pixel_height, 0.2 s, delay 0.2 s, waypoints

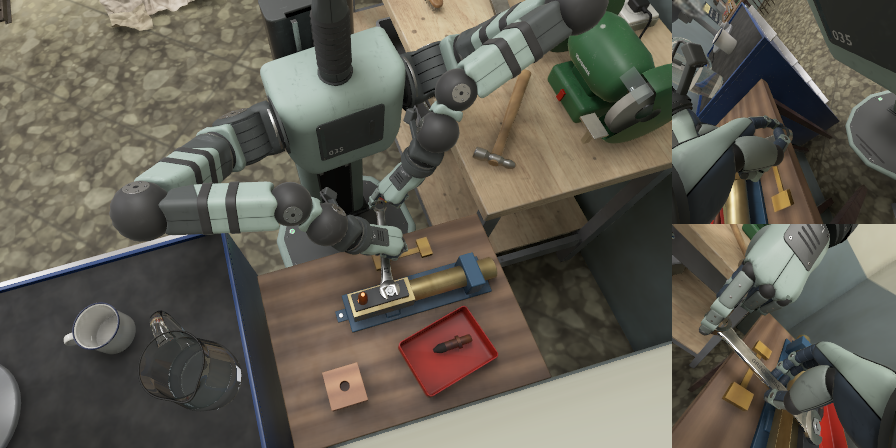R 44 855 327, 4 100 0, 100 -4 7, 14, tips 12 25 105, 20 51 106, 5 51 106, -8 36 47. L 75 849 443, 18 98 11, 84 -21 51, 0, tips 28 -66 79, 25 -96 100, 5 -34 54, -8 -32 49. Base. Camera 937, -6 91 41, 100 6 0

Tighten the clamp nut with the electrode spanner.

R385249082499499500487t499511497i499496499m500497499r500500500 L397195087500500500500t500500500i499507504m500500500r500500500 B500500500
